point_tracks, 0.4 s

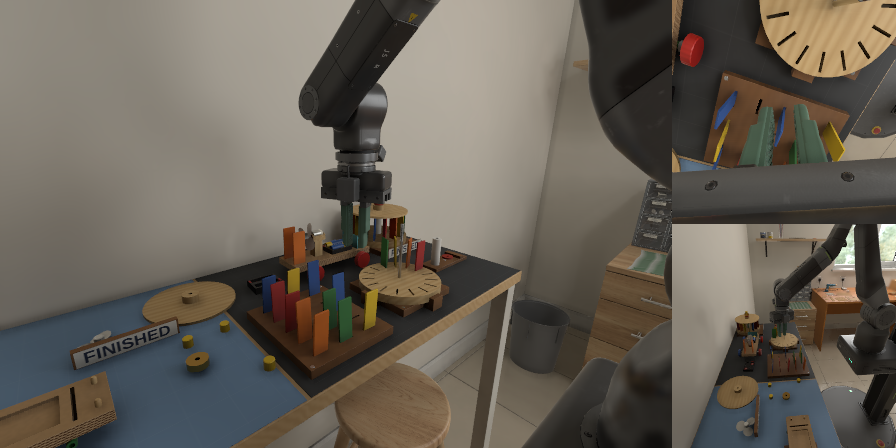R 34 27 593, 0 96 28, 90 12 -41, 17. Base. Camera 1117, 0 -96 -28
0: (355.3, 170.1, 0.559)
1: (344.8, 236.9, 0.600)
2: (364.1, 239.7, 0.585)
base: (0.000, 0.000, 0.000)

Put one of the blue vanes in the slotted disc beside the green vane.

0: (338.7, 187.7, 0.523)
1: (331.3, 256.2, 0.570)
2: (345.8, 262.7, 0.543)
